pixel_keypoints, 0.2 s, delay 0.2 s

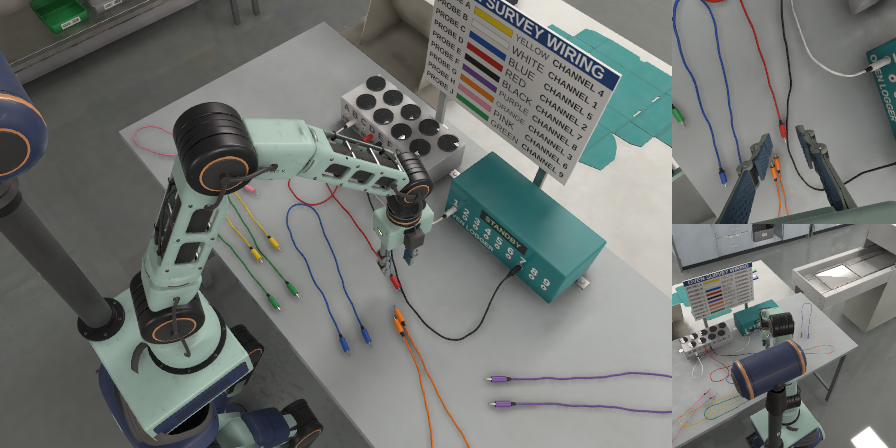R 126 76 1205, 3 54 84, 89 -40 23, 43. Base. Camera 1134, -2 -55 -84

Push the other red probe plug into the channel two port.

R565514504548570503574552503 B500500500
